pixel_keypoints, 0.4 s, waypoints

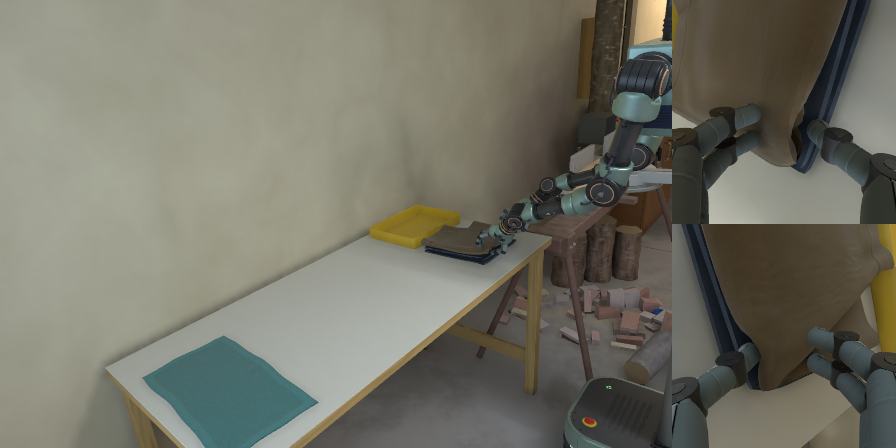R 717 13 2058, -56 68 48, -51 -73 45, 36, tips 0 -27 146, 12 26 146, -12 26 146. L 586 92 1911, -20 51 84, 79 59 -17, 36, tips 0 27 145, 12 -26 147, -12 -27 147. Base. Camera 876, -10 -93 -35

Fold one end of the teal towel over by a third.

R694469496678508494667491497t500500500i500500500m500501500 L666507494658538493644522495t500500500i500500500m500500500 B500500500
